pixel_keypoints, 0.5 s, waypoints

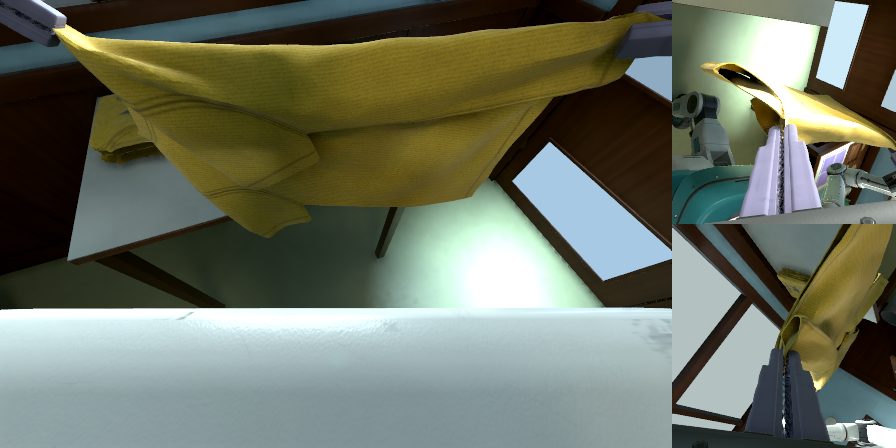R 238 -148 191, -83 -24 50, -28 96 -1, 3. L -229 -156 191, 70 30 65, 58 -78 -26, 2. Base. Head 0 60. Camera 1256, 0 -50 -87

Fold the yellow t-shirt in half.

R941160493812193497804228496 L053059502204178501198211495 B550496408
